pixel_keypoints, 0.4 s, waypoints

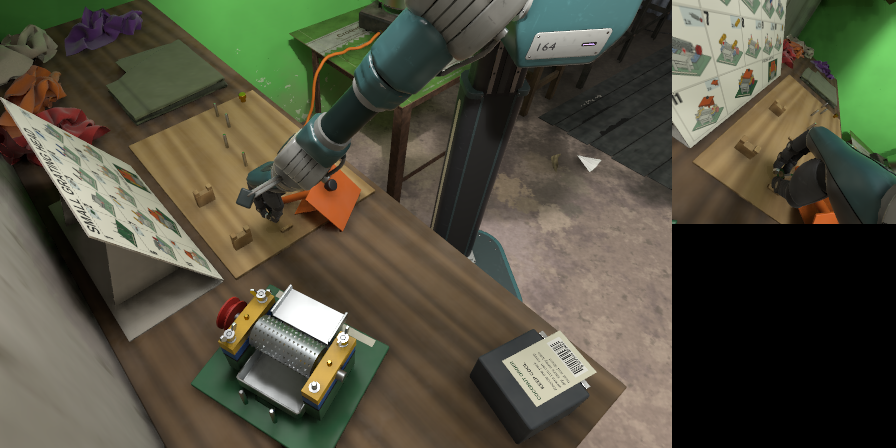R -125 -22 900, 2 64 77, -68 -56 48, 8, tips 16 33 124, 23 55 126, 6 57 125, -10 41 58, -21 41 52. Base. Camera 1556, -2 -64 -77

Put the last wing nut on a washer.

R426410401437490413435478413t500510497i499495498m500495498r499501499l500501499 B500500500
